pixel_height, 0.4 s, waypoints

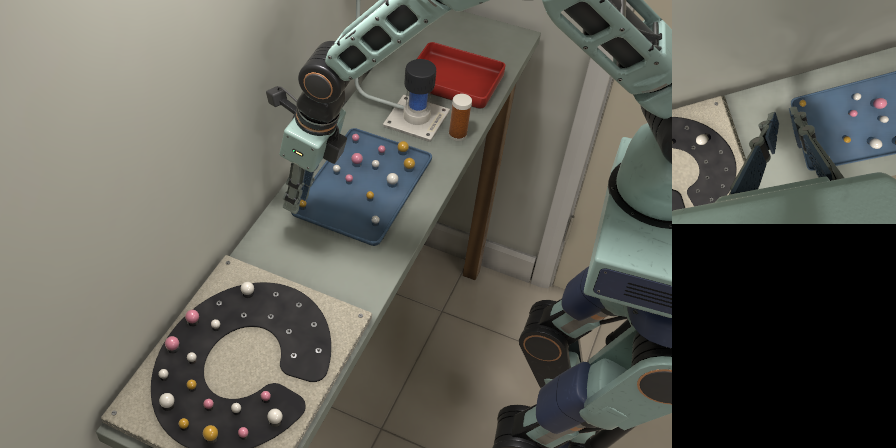R -64 1031 1007, -19 98 10, 45 0 89, 23. Base. Camera 1108, 0 74 67, 100 0 0

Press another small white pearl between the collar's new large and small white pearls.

R336149062500500500500 B500500500
